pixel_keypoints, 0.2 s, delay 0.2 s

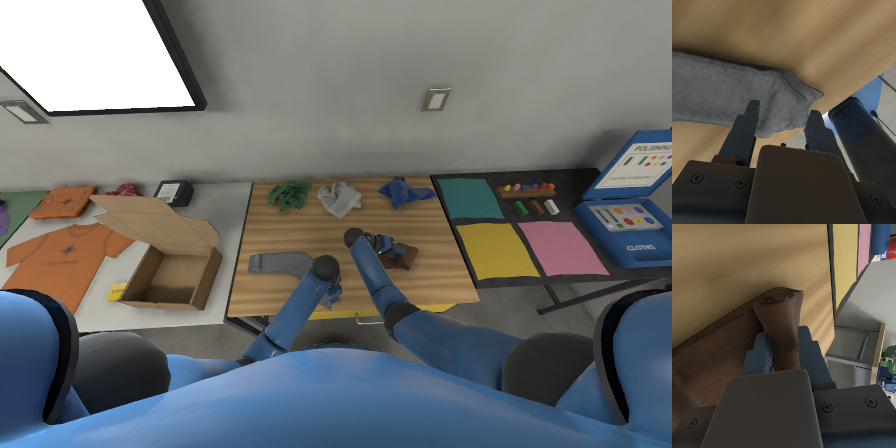R 249 114 884, 83 29 47, 55 -45 -70, 30. L -27 247 799, 0 56 83, 63 65 -44, 50. Base. Head 0 56. Camera 1642, 0 -56 -83

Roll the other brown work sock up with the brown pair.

R539523454550541479564534477 L490584500 B500500500
